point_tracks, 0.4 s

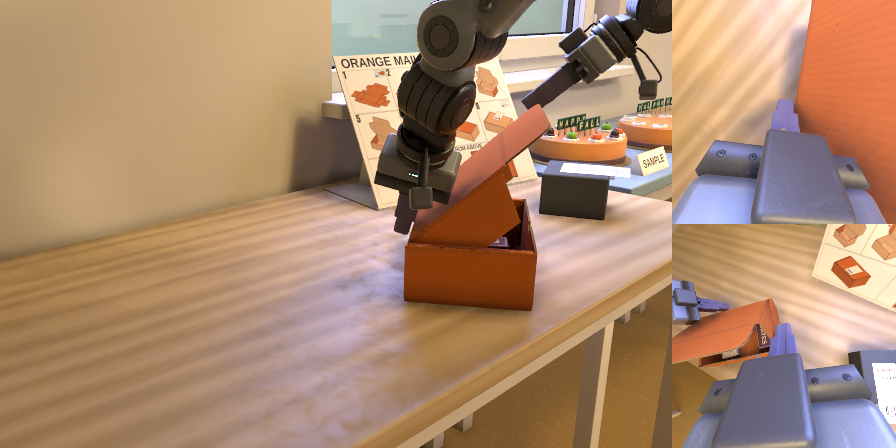R 295 -181 1022, -73 59 35, 25 -24 94, 0. L 92 -4 918, -10 66 74, 95 29 -13, 0. Base. Camera 1133, 0 -95 -30
0: (601.5, 47.4, 0.980)
1: (532.2, 102.3, 1.013)
2: (532.0, 101.3, 1.031)
10: (420.5, 153.7, 0.829)
11: (410.4, 221.8, 0.917)
12: (396.1, 217.6, 0.919)
base: (0.000, 0.000, 0.000)

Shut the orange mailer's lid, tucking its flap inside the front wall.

0: (608.2, 7.3, 0.897)
1: (541.4, 77.9, 0.931)
2: (540.5, 76.7, 0.950)
10: (420.9, 154.2, 0.829)
11: (410.6, 222.3, 0.916)
12: (396.0, 217.9, 0.919)
